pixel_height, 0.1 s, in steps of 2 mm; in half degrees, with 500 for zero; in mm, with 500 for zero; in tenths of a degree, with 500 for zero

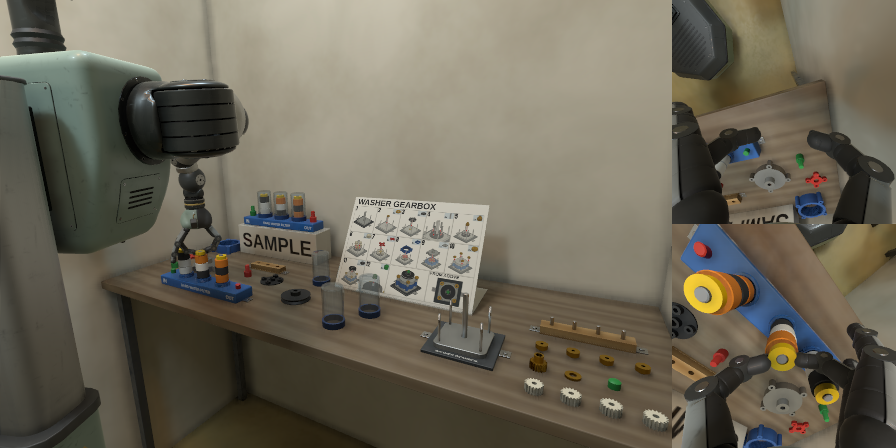R -439 352 1171, -1 100 0, -94 -1 -33, 23, tips 0 -23 129, 23 77 145, 0 18 130, -23 79 145. L -747 304 1222, 0 100 -1, -61 0 79, 48, tips 0 34 129, 23 -101 131, 0 -32 131, -23 -100 131. Base. Camera 1291, -1 22 97, 100 3 0

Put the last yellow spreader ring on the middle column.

R199254468500500500485t500504499i500500500m500494497r500500500 L108237494500500500501t500500500i500498498m500500500r500497498 B500500500
